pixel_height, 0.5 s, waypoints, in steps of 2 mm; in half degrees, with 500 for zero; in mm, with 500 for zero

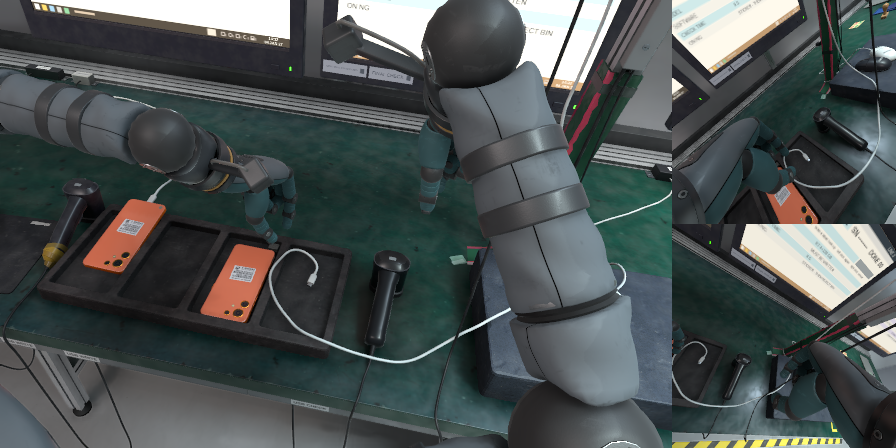R 130 302 401, 0 100 0, 46 0 89, 14, tips 15 27 124, 15 67 125, 6 43 74, -10 40 66, -21 39 60. L -46 438 477, 20 98 -1, -54 10 -84, 8, tips 15 -30 124, 15 -63 126, 6 -44 74, -10 -40 66, -21 -39 59. Camera 1409, 5 66 75, 100 -8 0

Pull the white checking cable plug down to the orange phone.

R433190554500500500501t500500500i500500500m499500500r500500500l500500500 L277290425507551522499t500499501i500500500m500500500r500500500l500500500
